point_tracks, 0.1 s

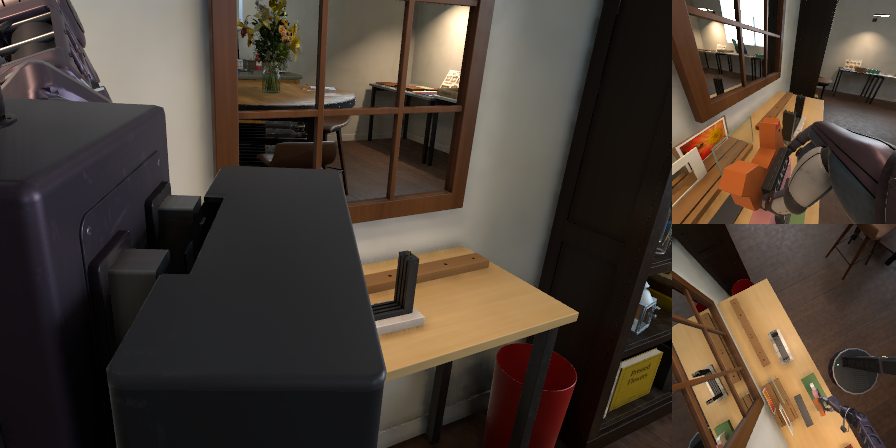R -250 63 902, -30 57 77, 89 -13 44, 35, tips 11 7 105, 11 71 105, 5 38 53, -9 36 47, -18 35 43. Base. Camera 684, 6 -93 -37
0: (200.4, 219.6, 0.810)
1: (178.0, 260.9, 0.890)
2: (209.3, 255.8, 0.915)
3: (0.011, 0.007, 0.105)
4: (0.011, 0.071, 0.105)
5: (0.005, 0.038, 0.053)
6: (-0.009, 0.036, 0.047)
7: (-0.018, 0.035, 0.043)
base: (0.000, 0.000, 0.000)

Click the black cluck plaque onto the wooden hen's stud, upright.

0: (204.1, 231.6, 0.796)
1: (184.0, 264.9, 0.885)
2: (207.1, 261.1, 0.903)
3: (0.015, 0.037, 0.099)
4: (0.015, 0.043, 0.099)
5: (0.005, 0.037, 0.053)
6: (-0.009, 0.035, 0.048)
